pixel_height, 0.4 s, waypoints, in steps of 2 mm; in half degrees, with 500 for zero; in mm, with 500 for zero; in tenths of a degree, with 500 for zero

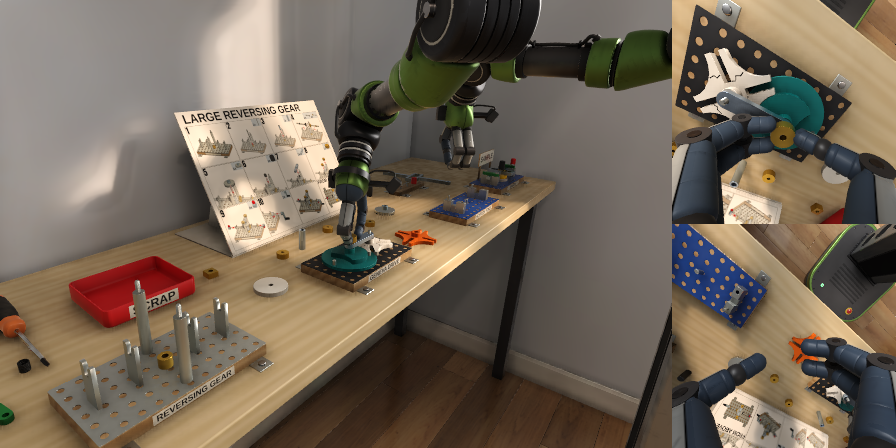R 262 224 980, 0 100 0, 11 0 -99, 33, tips 0 -26 129, 12 24 130, -12 24 130. L 33 320 766, 0 100 1, -23 1 -97, 16, tips 0 17 128, 12 -16 129, -12 -16 130. Base. Camera 1177, 1 35 94, 100 -2 0

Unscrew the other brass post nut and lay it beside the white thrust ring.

R451166476500500500501t500500500i500500500m500500500 L350240429499369499485t500492496i500505497m500505498 B500500500
